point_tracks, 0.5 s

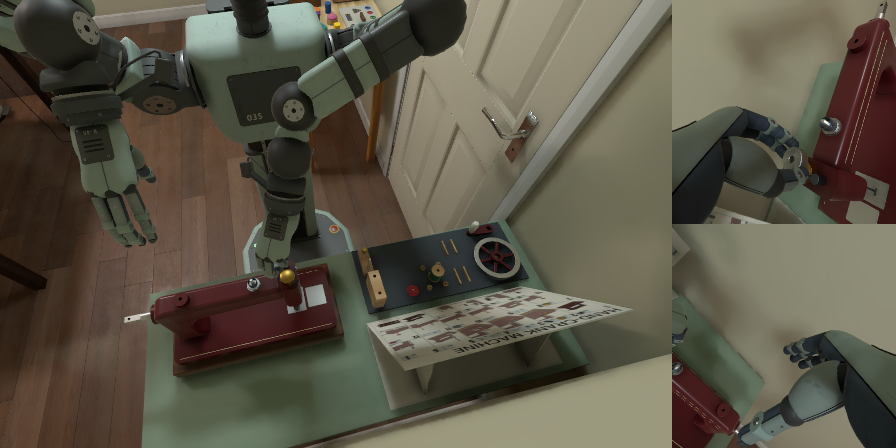R -248 -25 453, 0 53 85, 24 82 -51, 81, tips 13 -10 103, 18 89 104, 3 90 105, -11 90 102. L -109 66 625, 0 53 85, 28 -81 51, 19, tips 13 -23 104, 20 -53 105, 5 -54 105, -8 -36 47. Base. Camera 849, 0 -53 -85
0: (93.0, 137.1, 0.351)
1: (149.0, 175.8, 0.479)
2: (145.6, 236.5, 0.427)
3: (0.013, -0.010, 0.103)
4: (0.018, 0.089, 0.104)
5: (0.003, 0.090, 0.105)
6: (-0.011, 0.090, 0.102)
10: (263.4, 224.3, 0.523)
11: (278.8, 250.0, 0.634)
12: (271.1, 268.4, 0.615)
13: (0.013, -0.023, 0.104)
14: (0.020, -0.053, 0.105)
15: (0.005, -0.054, 0.105)
16: (-0.008, -0.036, 0.047)
base: (0.000, 0.000, 0.000)

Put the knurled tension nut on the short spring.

0: (92.7, 137.3, 0.351)
1: (148.7, 176.0, 0.479)
2: (145.2, 236.7, 0.427)
10: (229.4, 240.5, 0.525)
11: (249.1, 267.2, 0.633)
12: (243.7, 278.5, 0.621)
13: (0.013, -0.033, 0.102)
14: (0.019, -0.050, 0.104)
15: (0.005, -0.049, 0.103)
16: (-0.008, -0.035, 0.048)
